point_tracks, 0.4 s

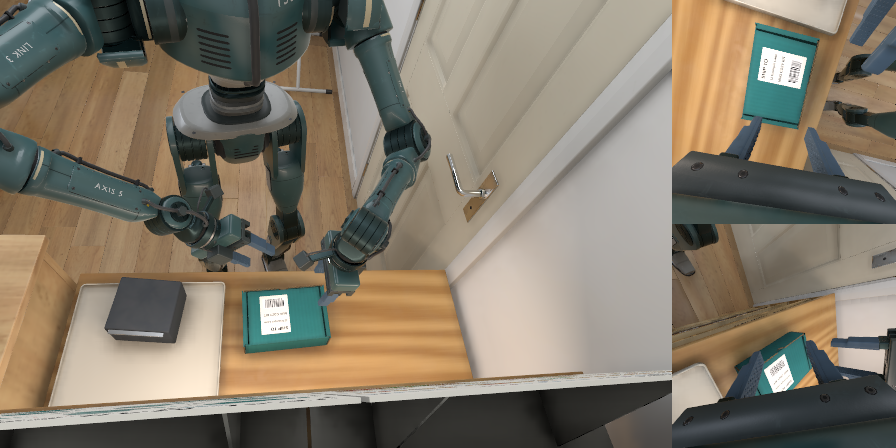R -164 65 817, 57 38 73, 81 -38 -44, 59. L -27 122 792, -35 53 77, -13 -84 52, 60. Base. Camera 875, 16 -54 -83
0: (209.2, 233.5, 0.730)
1: (242.3, 260.9, 0.835)
2: (270.0, 247.6, 0.800)
10: (343.4, 255.7, 0.699)
11: (319.3, 265.7, 0.813)
12: (323.9, 302.6, 0.771)
base: (0.000, 0.000, 0.000)

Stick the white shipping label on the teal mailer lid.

done
